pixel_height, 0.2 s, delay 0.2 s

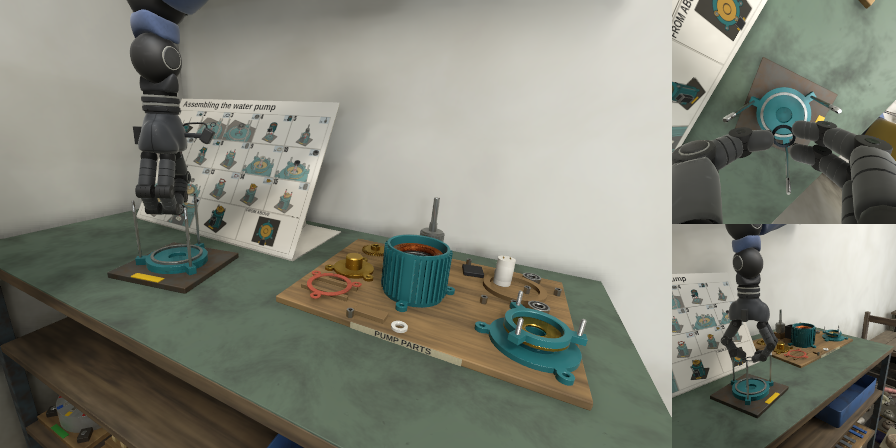R -305 184 619, 0 100 -1, 10 -1 -100, 19, tips 0 -23 159, 15 18 160, -15 18 160. Base. Camera 303, 1 30 95, 100 -4 0

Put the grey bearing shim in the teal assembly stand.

R175242052500500500485t500504499i500497499m500497499 B500500500
